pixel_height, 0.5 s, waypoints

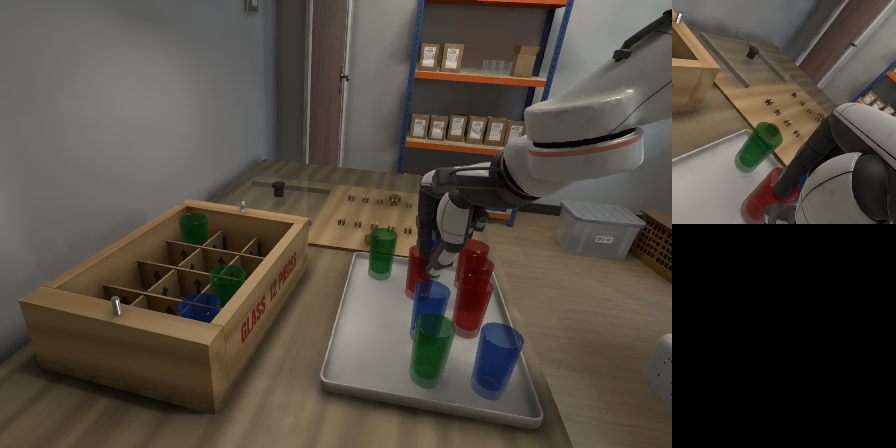R 160 293 522, -5 98 17, -22 -18 96, 0, tips 21 52 177, 23 80 179, 9 62 105, -14 57 94, -30 56 84. Base. Camera 376, 2 42 91, 100 -6 0

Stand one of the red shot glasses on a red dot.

R434238118t501507498i502491498m500500499r500500500l500500500 B500500500
